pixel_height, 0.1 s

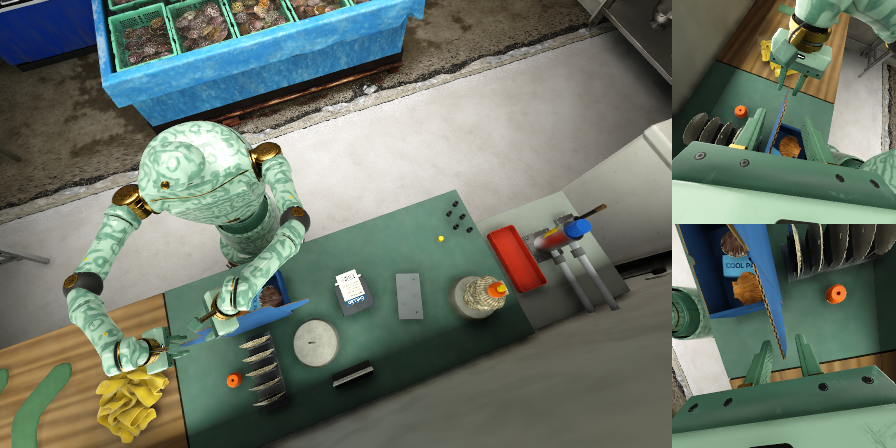R -492 1011 -15, 23 97 10, 34 1 -94, 32. L -373 884 36, -61 72 -32, -47 -1 88, 50. Base. Camera 1225, -3 94 35, 100 3 0

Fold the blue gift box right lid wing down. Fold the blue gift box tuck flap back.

R183344210500500500500 L206325336500500500500 B500500500
